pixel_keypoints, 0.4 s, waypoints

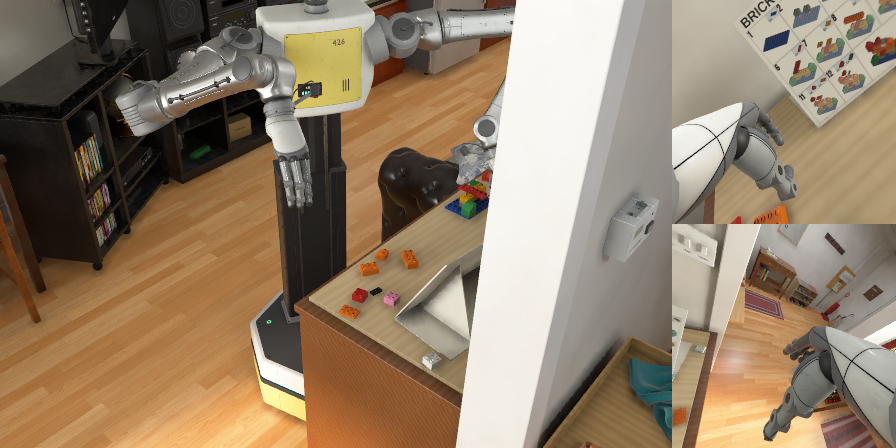R -80 -81 1405, 1 82 57, 27 55 -79, 104, tips 9 -10 133, 25 112 135, 7 113 135, -11 113 131. L 485 -50 1958, 2 83 55, -55 -45 70, 20, tips 16 -25 122, 17 -76 123, 7 -47 80, -11 -44 71. Base. Camera 1187, -2 -82 -57

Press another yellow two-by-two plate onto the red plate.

R458365500 L696426489685477488697483492t500500500i500500500m500500500r500500500
